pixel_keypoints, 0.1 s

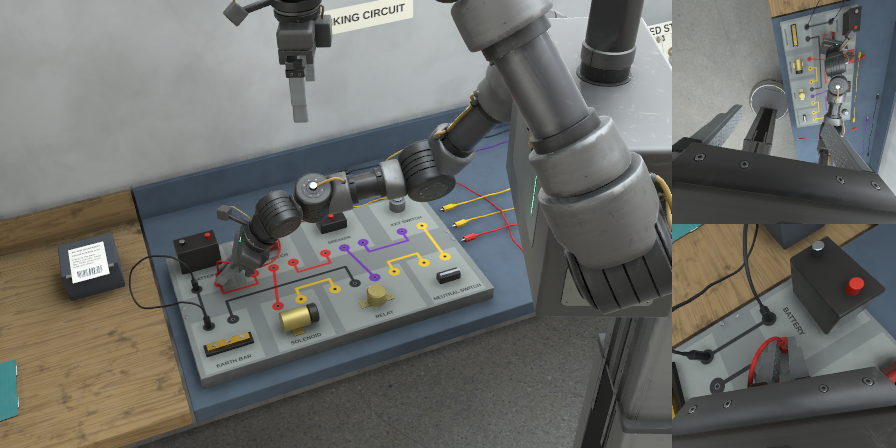R -240 109 1608, -60 62 50, 0 -63 78, 13. L -46 -192 1110, 5 78 63, 6 -63 78, 110. Base. Camera 1135, -5 -78 -63

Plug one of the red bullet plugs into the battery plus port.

R418524500386586496389563503 L461187500
